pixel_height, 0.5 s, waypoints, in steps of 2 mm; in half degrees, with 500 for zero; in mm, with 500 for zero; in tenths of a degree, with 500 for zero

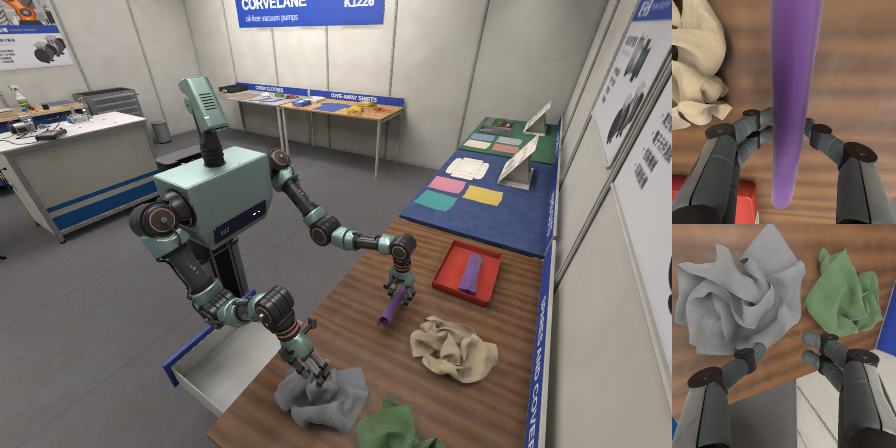R -73 758 438, 34 92 -22, 77 -40 -49, 40, tips 0 -29 146, 12 28 147, -12 28 146. L 220 833 771, 4 100 -2, -84 5 54, 26, tips 0 27 146, 12 -15 147, -12 -16 147. Base. Camera 1716, -1 55 84, 100 2 0

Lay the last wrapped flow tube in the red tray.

R311376479500500500499t500500500i500500500m500500500 L401290464498500497485t500484495i500513495m500512496 B500500500
